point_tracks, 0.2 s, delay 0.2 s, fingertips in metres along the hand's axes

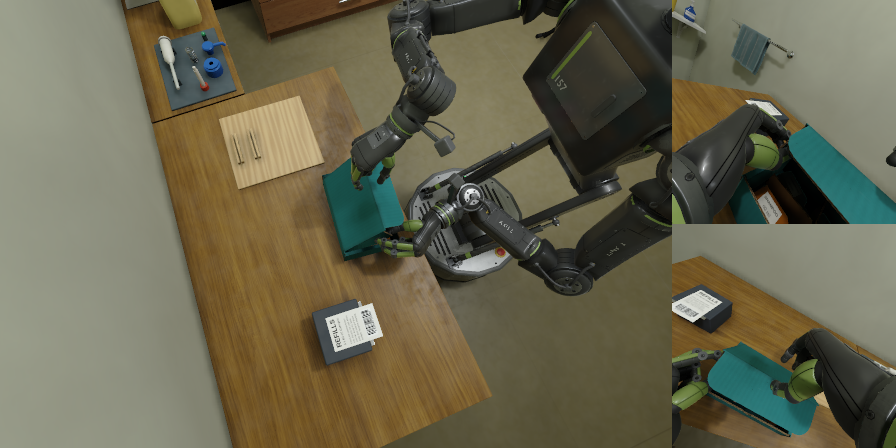R 75 -91 708, 3 48 87, -94 30 -14, 19, tips 15 23 125, 15 71 125, 7 43 74, -10 40 66, -21 39 60. L 108 35 760, -96 6 28, 8 -87 48, 0, tips 17 -39 124, 25 -54 126, 6 -50 122, -10 -43 56, -22 -42 51. Base. Camera 1631, -1 -31 -95
0: (373.6, 143.1, 0.603)
1: (377.5, 179.0, 0.711)
2: (361.0, 184.1, 0.706)
3 thumb: (0.015, 0.023, 0.125)
4 index: (0.015, 0.071, 0.125)
5 middle: (0.007, 0.043, 0.074)
6 ring: (-0.010, 0.040, 0.066)
7 little: (-0.021, 0.039, 0.060)
10: (434.3, 235.5, 0.727)
11: (380.9, 234.4, 0.765)
12: (380.8, 242.0, 0.755)
13 thumb: (0.017, -0.039, 0.124)
14 index: (0.025, -0.054, 0.126)
15 middle: (0.006, -0.050, 0.122)
16 ring: (-0.010, -0.043, 0.056)
17 little: (-0.022, -0.042, 0.051)
base: (0.000, 0.000, 0.000)

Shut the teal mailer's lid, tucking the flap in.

0: (370.6, 152.2, 0.623)
1: (375.6, 185.0, 0.731)
2: (359.6, 190.4, 0.726)
4 index: (0.015, 0.070, 0.125)
5 middle: (0.007, 0.043, 0.075)
6 ring: (-0.010, 0.040, 0.065)
10: (434.2, 236.1, 0.728)
11: (380.9, 234.9, 0.766)
12: (380.8, 242.5, 0.756)
13 thumb: (0.008, -0.062, 0.114)
14 index: (0.020, -0.037, 0.119)
15 middle: (0.005, -0.046, 0.121)
16 ring: (-0.011, -0.043, 0.056)
17 little: (-0.021, -0.042, 0.051)
